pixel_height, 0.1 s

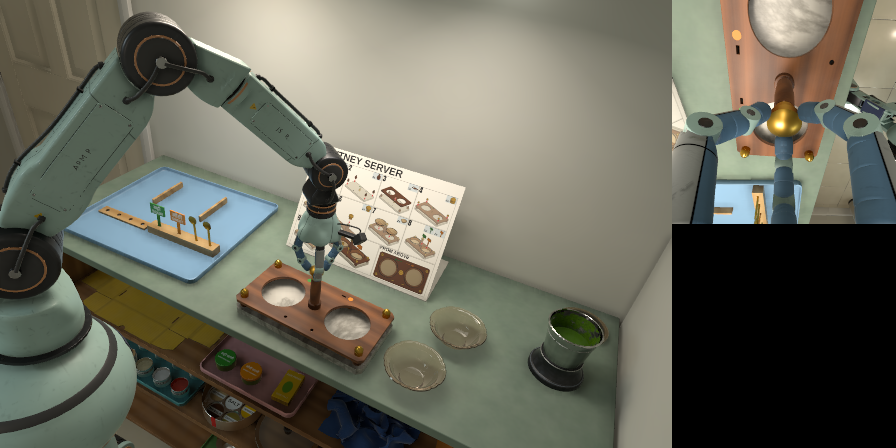R 9 675 814, 0 100 0, -82 0 -57, 28, tips 0 -22 147, 19 12 147, -19 11 146. Base. Camera 831, 4 56 83, 100 -7 0

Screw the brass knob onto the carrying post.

R316267156500471500507t500495500i504502500m496503500 B500500500
